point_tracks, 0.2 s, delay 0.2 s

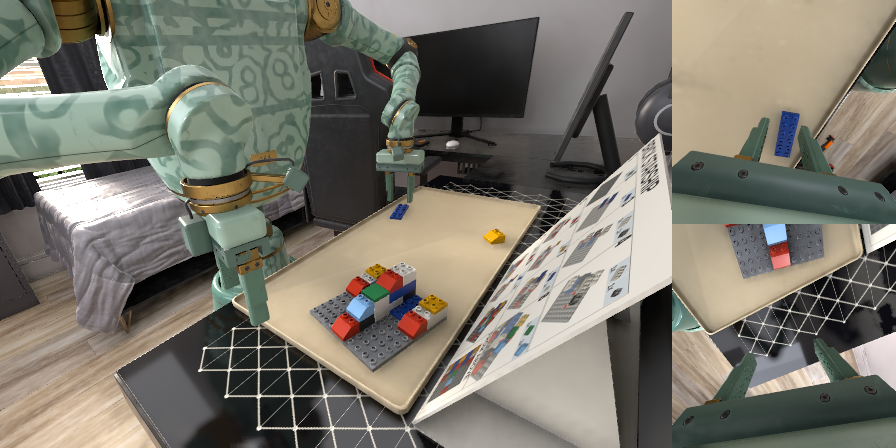R -114 87 398, 6 90 42, 60 30 -74, 80. L 169 -72 855, 8 91 41, -89 -12 45, 41. Base. Camera 372, -7 -91 -42
0: (221.7, 202.6, 0.348)
1: (228.2, 275.9, 0.435)
2: (259.6, 314.1, 0.361)
10: (399.2, 150.4, 0.806)
11: (388.0, 194.8, 0.868)
12: (410.6, 196.8, 0.841)
base: (0.000, 0.000, 0.000)

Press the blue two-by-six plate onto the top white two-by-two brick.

0: (221.7, 202.8, 0.347)
1: (228.1, 276.1, 0.435)
2: (259.6, 314.5, 0.361)
10: (399.2, 149.5, 0.846)
11: (388.0, 192.1, 0.908)
12: (409.8, 193.7, 0.883)
